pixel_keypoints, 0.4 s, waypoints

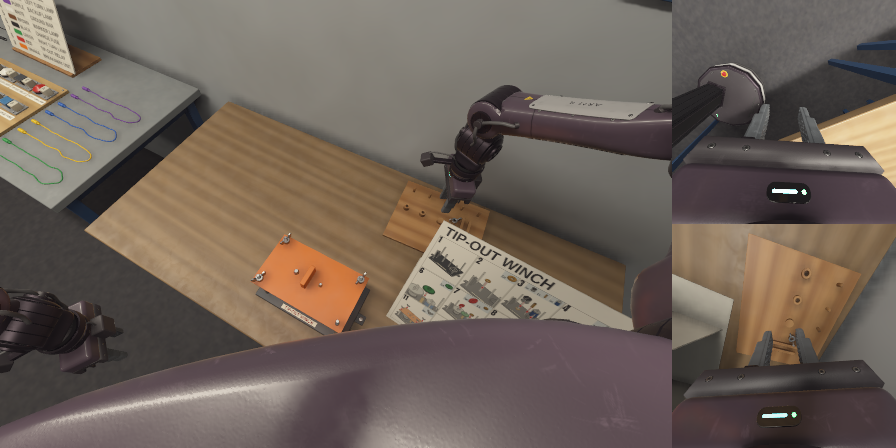R 285 -57 770, -1 50 86, 10 -86 50, 33. L -451 247 611, 0 50 87, -48 -76 44, 41. Base. Head -10 60. Camera 1614, 0 -50 -87

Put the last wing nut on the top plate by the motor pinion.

R643433551625485546624462544 L237662499 B500500500
